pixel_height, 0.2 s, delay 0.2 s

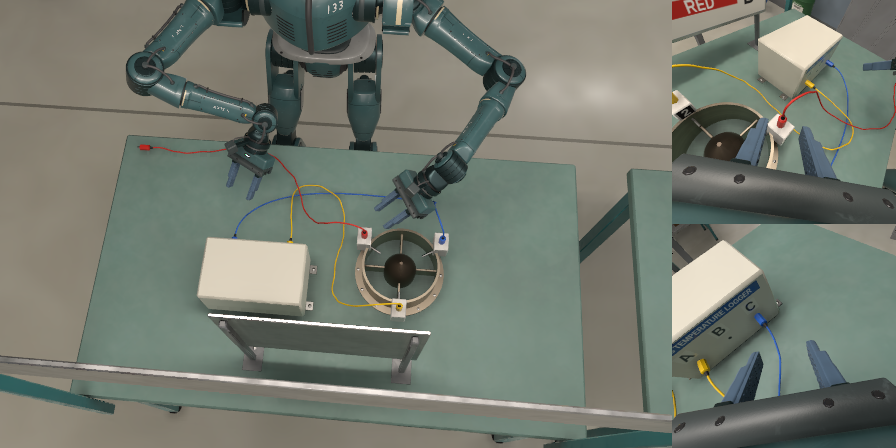R -295 1563 685, -38 70 -60, -82 5 57, 56. L 76 1498 580, -71 62 -33, -41 0 91, 40. Base. Camera 1691, -3 94 35, 100 3 0

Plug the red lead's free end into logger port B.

R213173118503534497500 L383214202500500500500 B500500500
